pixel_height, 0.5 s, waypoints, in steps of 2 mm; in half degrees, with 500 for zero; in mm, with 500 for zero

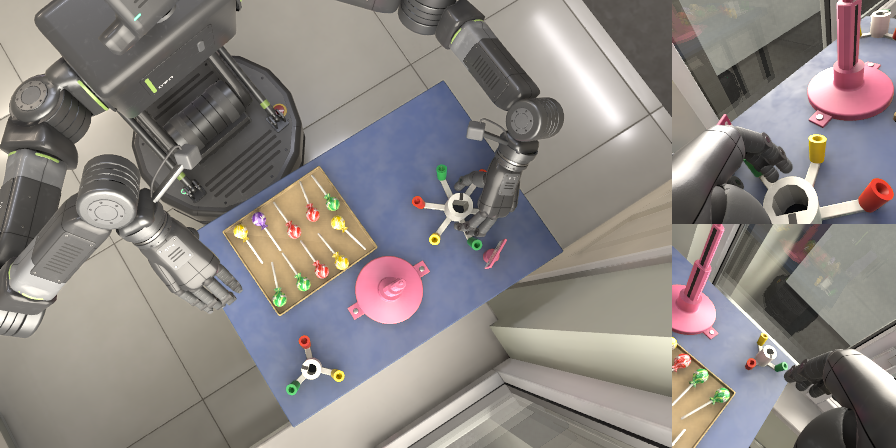R -203 870 84, 0 100 0, 67 0 -75, 96, tips 15 -12 123, 21 106 124, 4 106 125, -13 107 122, -28 104 102. L 231 1060 209, -40 91 -3, -5 0 100, 61, tips 15 -9 124, 24 -85 125, 6 -85 125, -10 -40 66, -21 -39 60. Camera 1899, -1 99 16, 100 1 0

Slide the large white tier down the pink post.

R208261515 L461205418500500500490t500495500i500505500m500505500r500499500l500500500
